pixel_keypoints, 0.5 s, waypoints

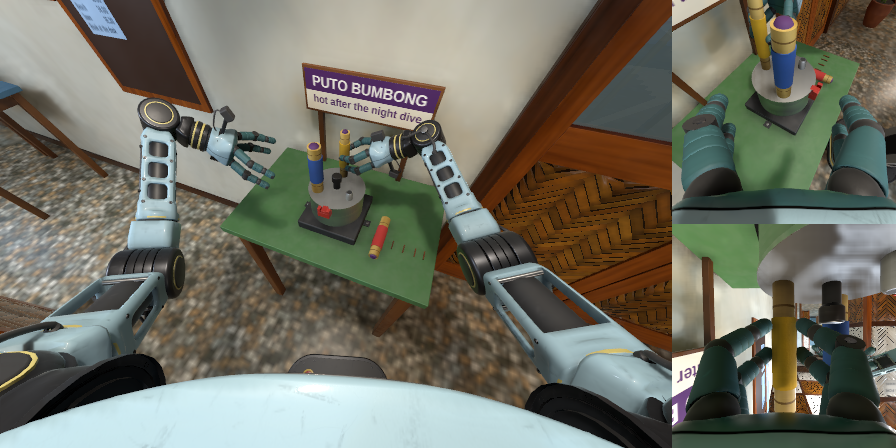R 38 -191 653, -82 3 58, -36 76 -54, 24, tips 19 -20 131, 19 20 131, -19 20 131, -19 -20 131. L -174 -159 570, 83 22 52, 14 81 -56, 112, tips 18 66 131, 19 -66 131, -19 -66 131, -19 66 131. Camera 628, 0 -57 -82

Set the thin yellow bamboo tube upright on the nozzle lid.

R551388502515392510508412494t500490500i500510500m500496497r500502497 L380377500t500500500i500500500m500500500r500500500
